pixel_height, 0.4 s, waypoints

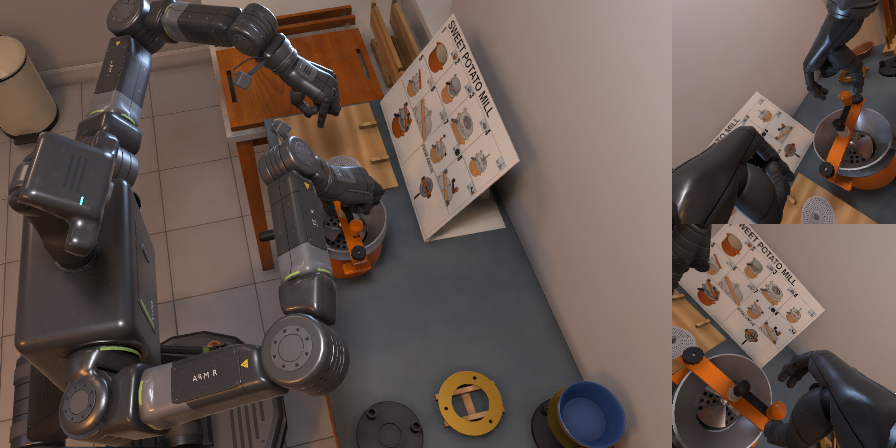R 34 952 610, 6 100 -4, 93 -4 37, 53, tips 15 13 124, 24 81 125, 6 81 125, -10 40 63, -21 39 58. L -22 929 794, 15 99 -7, -92 17 34, 0, tips 21 -44 81, 18 -47 124, 6 -44 74, -10 -40 66, -22 -39 60. Base. Camera 1182, 1 86 52, 100 -1 0

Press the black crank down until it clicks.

R355234233504474500503t500498500i500502500m500501500r500500503l500500502 L337163241491487489500t500500500i500499501m500500500r500500500l500500500 B500500500
